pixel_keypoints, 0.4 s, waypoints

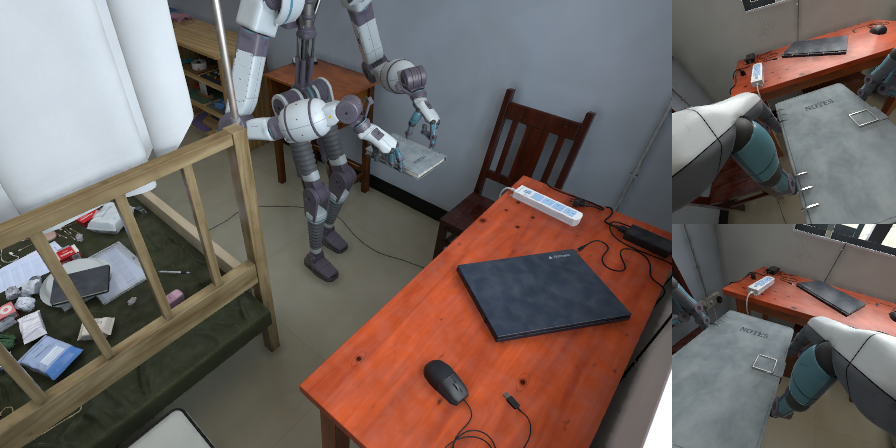R 195 -228 1564, 24 57 79, 71 45 -54, 62, tips 17 2 154, 20 114 155, 8 54 83. L 330 -323 1678, -21 88 43, -75 -42 51, 62, tips 14 -1 153, 20 -113 155, 8 -54 83. Base. Camera 1323, -1 -77 -64

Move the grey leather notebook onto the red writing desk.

R548371501545401499560412503t505502501i502497500m500500500 L591333498574374496590382500t507499500i501501500m500500500 B592501498
